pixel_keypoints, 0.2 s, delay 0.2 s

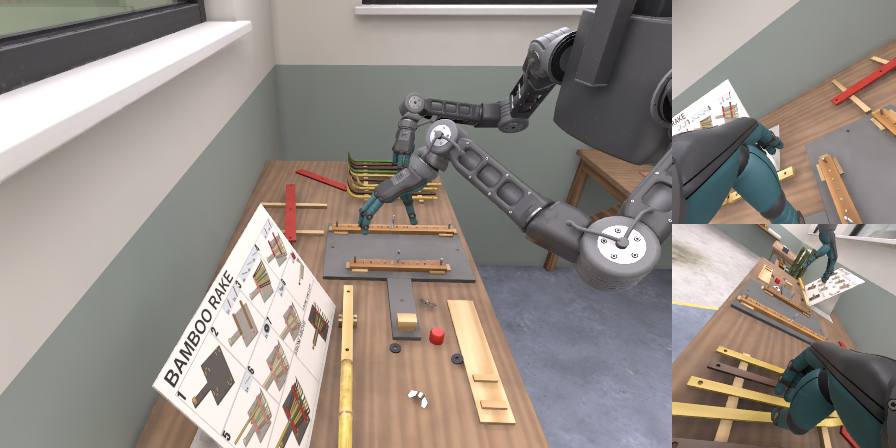R 235 -183 1390, 0 85 52, -35 49 -80, 15, tips 15 32 124, 24 62 125, 6 62 125, -10 40 65. L 121 -4 920, 0 85 53, 99 -8 12, 96, tips 15 12 123, 21 -106 124, 4 -106 125, -13 -107 122. Base. Camera 650, 0 -84 -54

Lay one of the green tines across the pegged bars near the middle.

R539360544538404546538412540t500499500i500500500m500502501r500500500 L555425500576493500527499500 B500500500
